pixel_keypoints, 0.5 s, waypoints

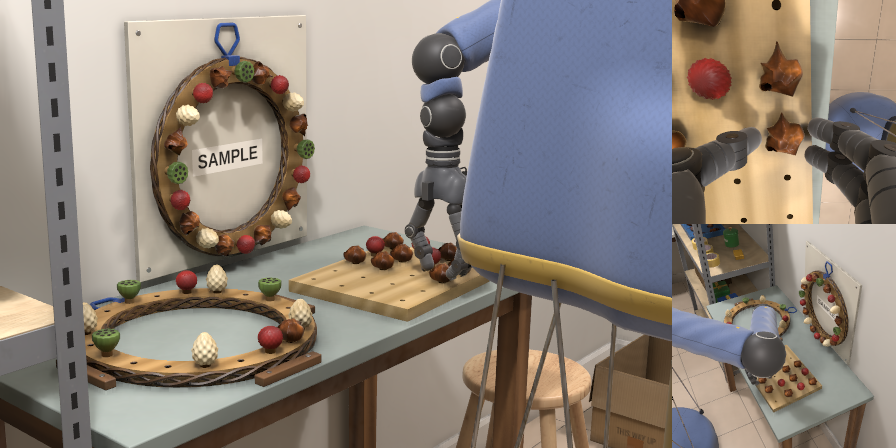R 189 69 1713, 2 97 22, 71 14 -69, 44, tips 0 -34 177, 15 33 178, -15 33 178. Base. Camera 546, 0 -97 -25

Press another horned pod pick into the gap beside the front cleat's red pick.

R605465501592559500617568502t500502500i500498500m500497500 B500500500
